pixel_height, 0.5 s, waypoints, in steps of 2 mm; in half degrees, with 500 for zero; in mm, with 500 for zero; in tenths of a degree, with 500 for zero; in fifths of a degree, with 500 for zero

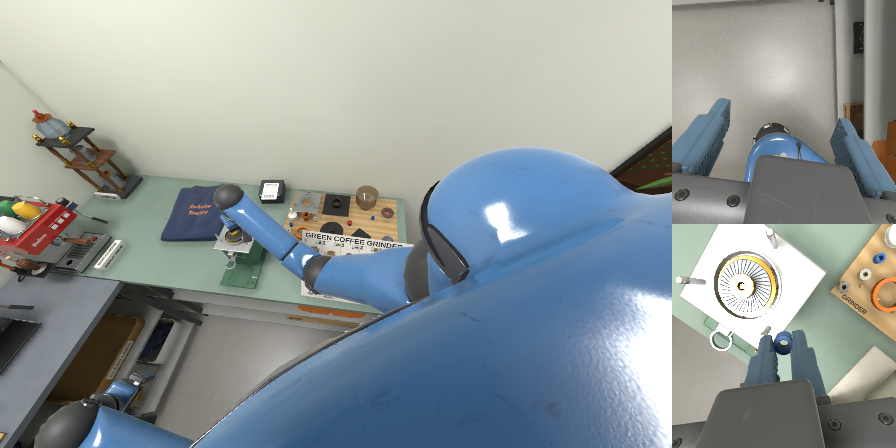R -323 665 446, -18 96 21, 78 0 63, 16. L -517 716 -38, -32 94 12, 37 1 93, 94. Base. Head -38 55. Camera 1729, 0 82 57, 100 0 0

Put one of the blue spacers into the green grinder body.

R239233526502492501492 L130398507 B500500500
